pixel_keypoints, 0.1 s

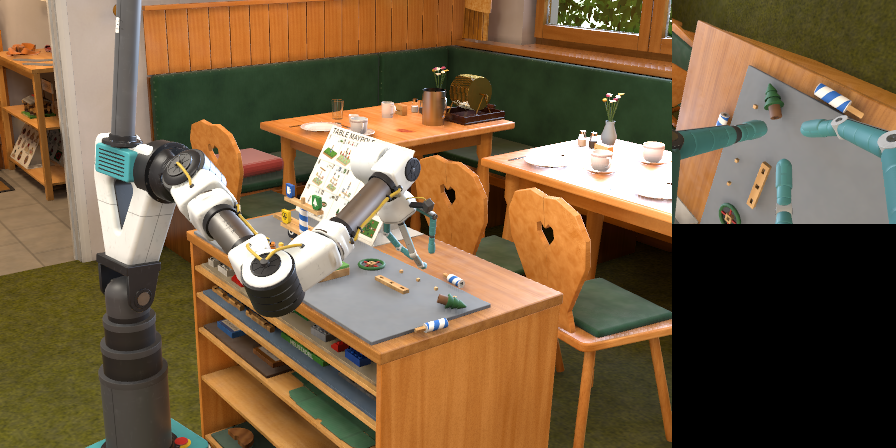R 192 72 1931, 40 68 62, -78 60 -16, 36, tips 0 -24 199, 21 12 199, -21 12 199. Base. Camera 1628, 0 -95 -32

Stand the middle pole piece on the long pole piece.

R567557498601583500581612504t500499500i500500500m500500500 B500500500
